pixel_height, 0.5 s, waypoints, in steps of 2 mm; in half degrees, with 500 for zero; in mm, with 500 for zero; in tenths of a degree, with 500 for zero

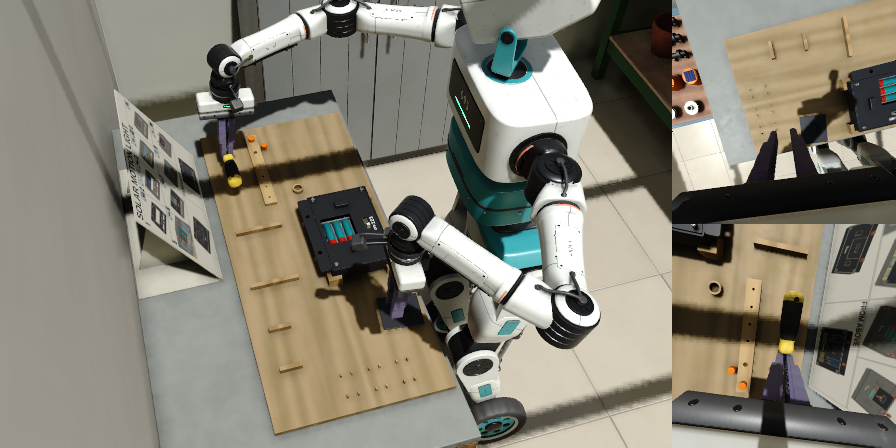R -263 1373 1396, -7 99 -9, -96 -9 -27, 5. L 119 1273 871, -5 100 0, -19 -1 98, 23. Base. Camera 2312, 0 76 65, 100 0 0

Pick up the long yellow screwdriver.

R257149496472498489495 L374251540502560527527 B500500500
